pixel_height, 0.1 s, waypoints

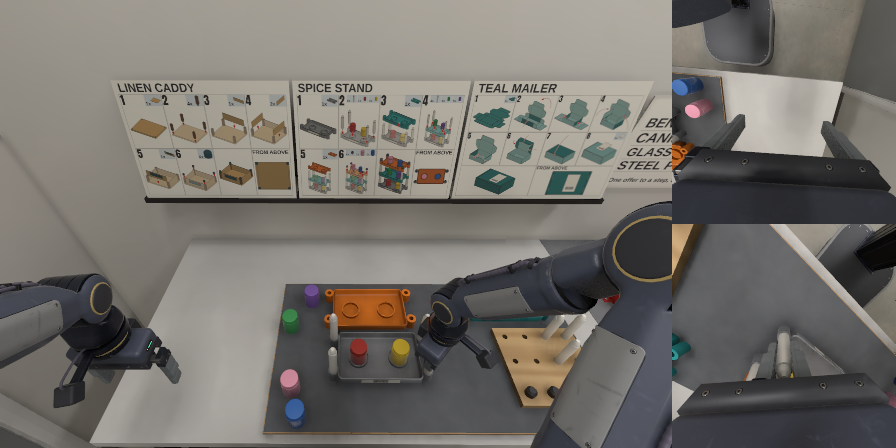R 216 692 326, 1 100 0, -71 0 -70, 18. L -347 569 242, 0 100 0, -100 0 0, 110. Base. Head 0 41. Camera 787, 0 66 75, 100 0 0

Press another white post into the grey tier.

R430360093500501501482 L140374217 B500500500 E499500
